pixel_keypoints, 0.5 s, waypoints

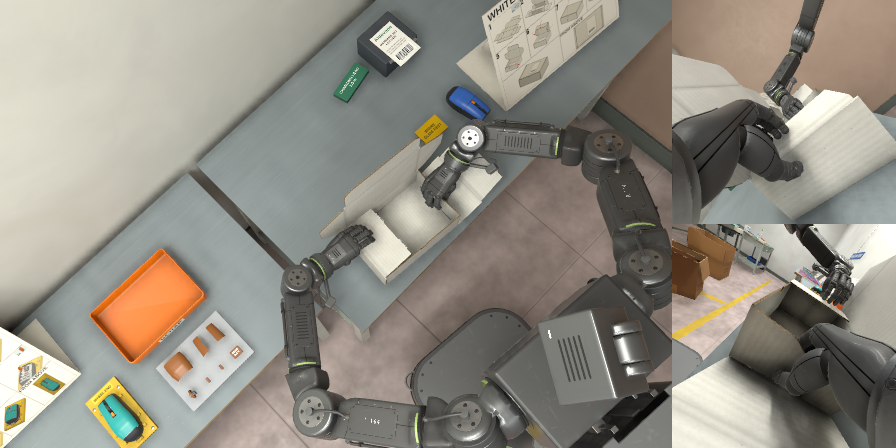R 262 -50 1575, 4 55 84, -77 55 -32, 0, tips 13 35 103, 17 45 104, 3 46 104, -10 43 102, -23 52 92. L 64 54 1496, 49 -13 86, -60 67 45, 41, tips 13 -15 104, 18 -68 105, 3 -69 105, -11 -70 102, -23 -73 92. Base. Camera 1540, -7 -27 -96

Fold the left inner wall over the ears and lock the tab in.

R607426505605467504599473504t502511495i500492496m501494497r500499500l501500500 L514537505520544507536522518t500498499i500503500m500503500r500507500l500508500 B500500500
